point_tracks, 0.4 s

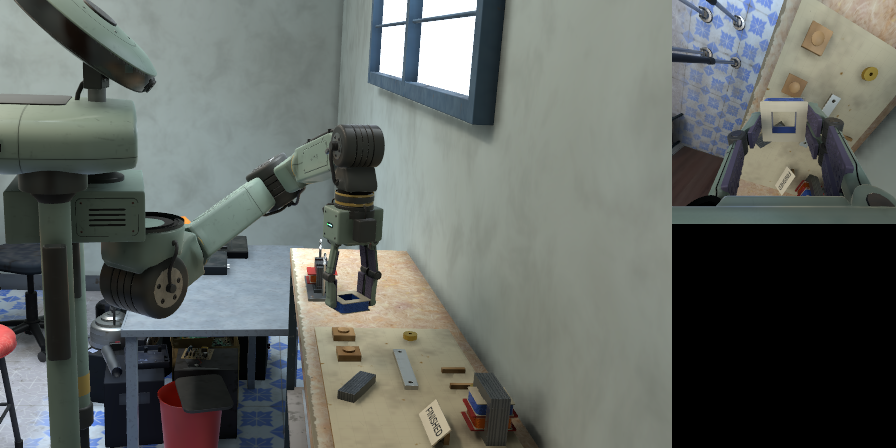R 22 116 1246, -5 97 22, 87 -7 48, 53. Base. Camera 531, 5 -97 -23
0: (352.0, 222.5, 1.219)
1: (328.6, 295.7, 1.228)
2: (366.9, 290.8, 1.264)
base: (0.000, 0.000, 0.000)

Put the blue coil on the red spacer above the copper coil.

0: (344.6, 204.0, 1.311)
1: (323.3, 271.6, 1.325)
2: (358.5, 268.8, 1.352)
